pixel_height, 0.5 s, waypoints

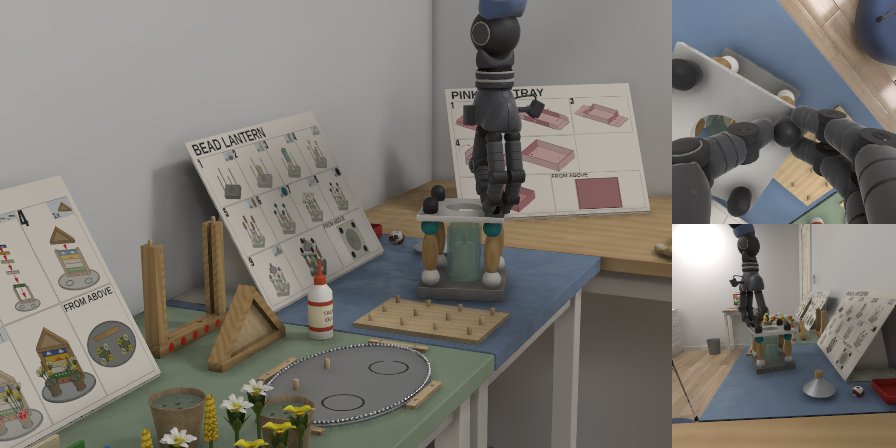R 244 372 1752, 0 100 0, 27 0 -96, 13, tips 0 -19 176, 15 16 178, -15 17 177. Base. Camera 538, 0 23 97, 100 2 0

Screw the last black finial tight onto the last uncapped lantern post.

R493199165500611500488t500513495i500491497m500489496 B500500500
